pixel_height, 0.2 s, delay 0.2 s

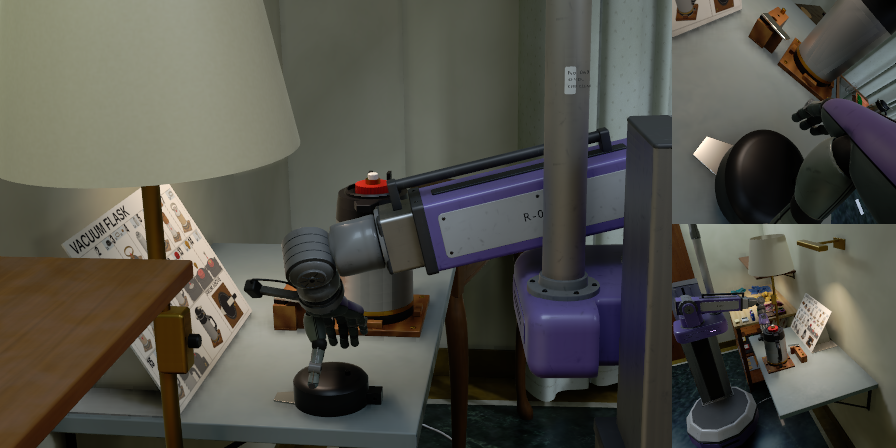R -40 635 1428, 0 100 -1, 25 1 97, 93, tips 15 -25 115, 21 117 111, 4 119 114, -12 119 111, -29 114 88. Base. Camera 694, -1 28 96, 100 4 0

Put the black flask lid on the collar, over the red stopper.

R326374040500500500500t500500500i500500500m500500500l500500500
